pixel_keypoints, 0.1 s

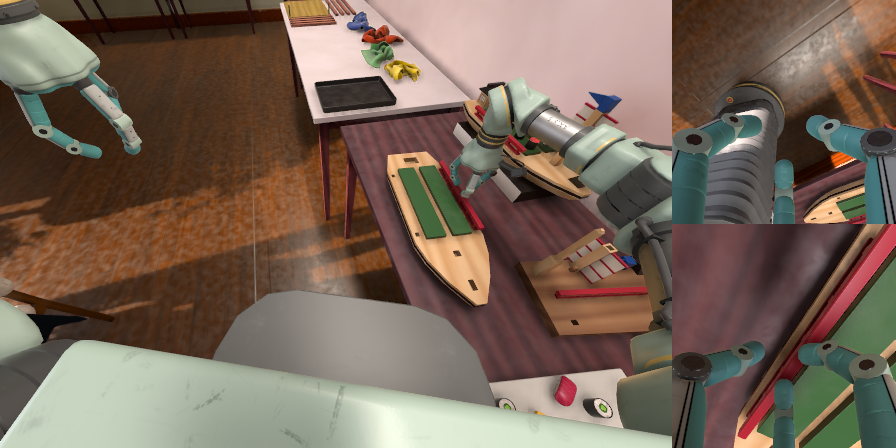R 364 -105 682, 7 57 82, -99 16 -2, 34, tips 0 -28 147, 20 11 145, -21 12 145. L -341 -129 374, 1 59 81, -15 -80 59, 46, tips 0 31 146, 26 -15 147, -27 -15 147. Base. Camera 586, 0 -59 -81

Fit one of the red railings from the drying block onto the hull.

R651385478650434480615444480t500483500i524519503m476517502 L203237505289354507271395500t500500501i501500500m500500500 B500500500
